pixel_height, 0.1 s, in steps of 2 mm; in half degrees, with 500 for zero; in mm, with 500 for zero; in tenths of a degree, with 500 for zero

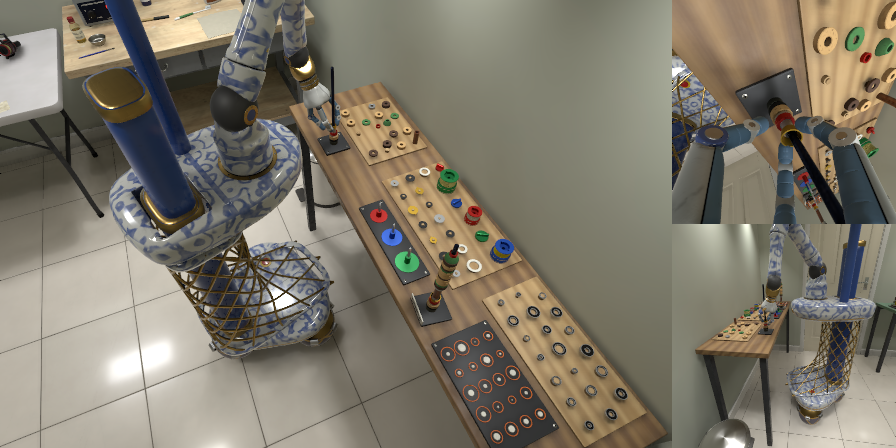R -31 897 1065, 37 91 -18, 82 -42 -39, 31, tips 0 -28 146, 21 11 149, -14 11 146. Base. Camera 1760, -1 81 59, 100 1 0

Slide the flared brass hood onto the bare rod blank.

R329126430500500500485t500500500i493498498m506499498
